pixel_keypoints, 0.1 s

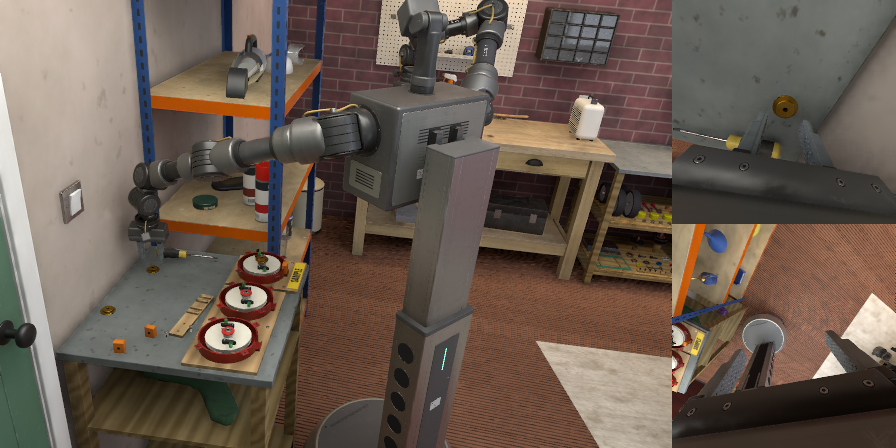R 245 -388 1972, -7 90 44, 77 -23 60, 110. L -583 103 1750, -8 83 56, -100 -6 -4, 45. Base. Camera 949, 7 -90 -44

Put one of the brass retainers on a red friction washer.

R571286500 L312505502 B500500500
